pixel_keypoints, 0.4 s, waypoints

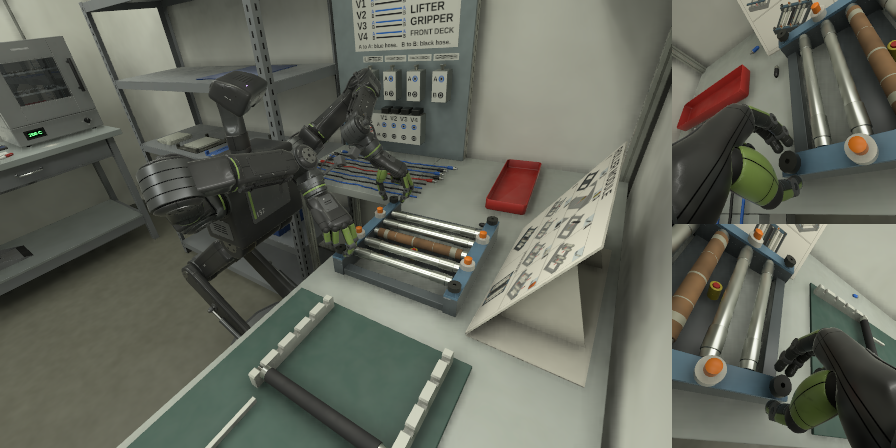R 13 53 825, 10 84 53, 61 37 -70, 35, tips 15 22 124, 24 71 126, 6 73 125, -10 41 60, -22 40 55. L 170 -80 1004, 11 84 53, -95 -7 30, 35, tips 15 -22 124, 24 -72 125, 6 -72 125, -10 -41 60, -22 -40 55. Base. Camera 552, -11 -84 -52

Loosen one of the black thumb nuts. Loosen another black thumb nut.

R499466499506522498502539498t500501500i500500500m500499501r500501504l501499504 L555401502551455510562463493t501500500i500501500m500501500r500501505l501501505 B500500500
